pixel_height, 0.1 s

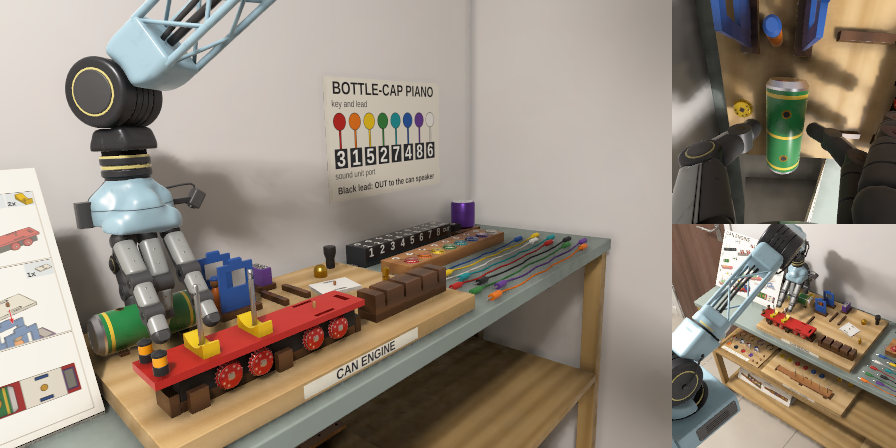R -267 210 576, 0 100 1, 69 1 -73, 61, tips 0 -43 176, 30 124 158, 0 41 178, -30 124 157. Camera 280, -1 19 98, 100 6 0

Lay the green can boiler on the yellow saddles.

R146311064500500500501t500500500i500501499m500501500
